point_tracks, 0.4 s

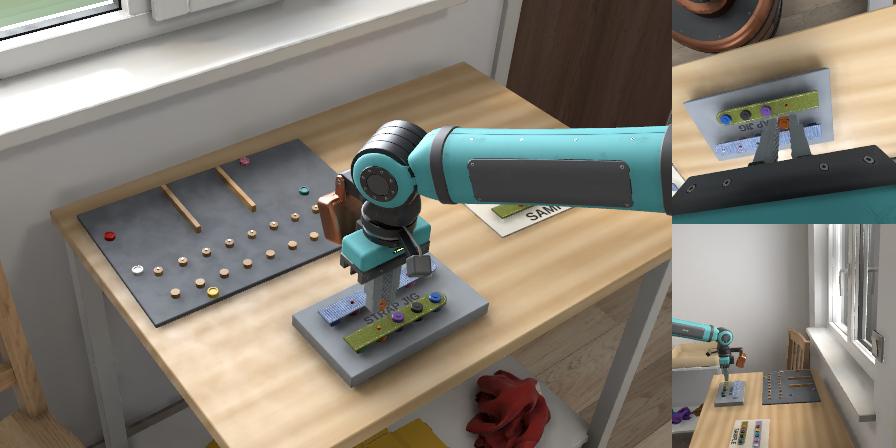R 59 100 1195, -4 76 65, -80 36 -48, 15. Base. Camera 923, 4 -77 -64
0: (386.6, 230.0, 1.118)
1: (389.5, 292.5, 1.203)
2: (369.0, 302.9, 1.187)
base: (0.000, 0.000, 0.000)

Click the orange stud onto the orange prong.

0: (387.1, 242.2, 1.115)
1: (385.5, 306.6, 1.197)
2: (373.9, 312.6, 1.187)
